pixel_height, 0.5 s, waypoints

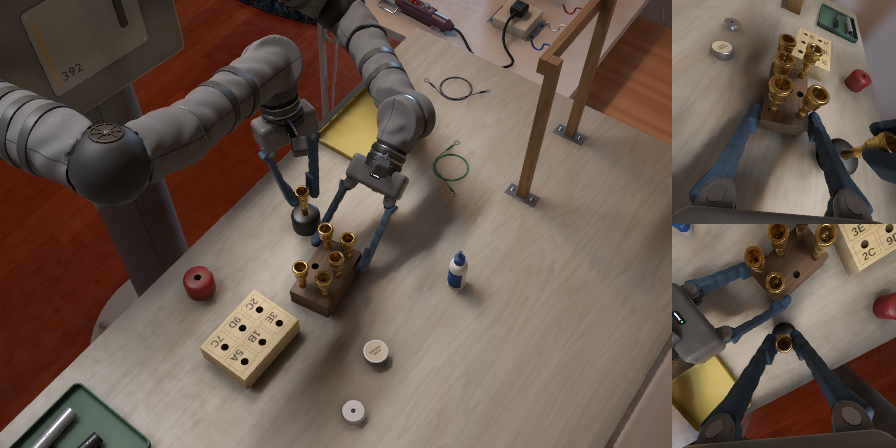R -101 1068 833, 12 97 -22, -87 0 -50, 21. L -35 1131 756, -46 57 -68, -87 -13 48, 73. Camera 1161, -3 81 58, 100 4 0

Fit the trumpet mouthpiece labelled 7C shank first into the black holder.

R301195084500500500534 L341250028500500500491
